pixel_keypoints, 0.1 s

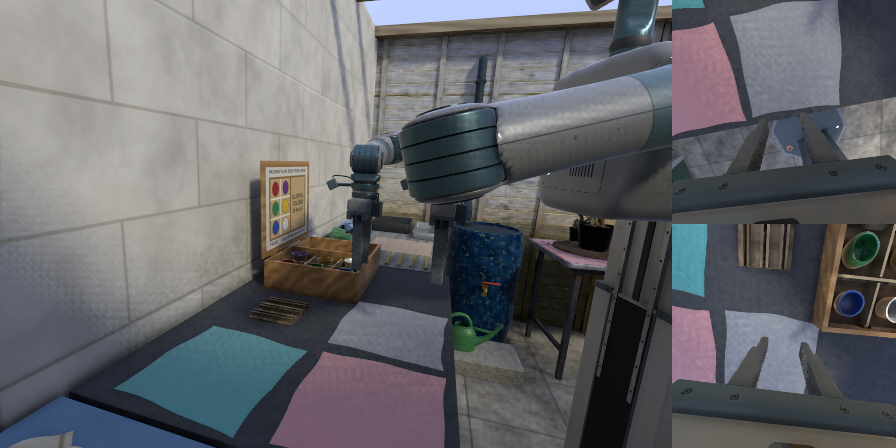R 63 97 867, -5 98 19, 35 -16 92, 51. L 225 111 742, -4 98 19, 35 -16 92, 50. Base. Camera 409, 4 -98 -19

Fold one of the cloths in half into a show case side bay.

R527489464520566463528554466 L605501535601570533599584536 B500500500
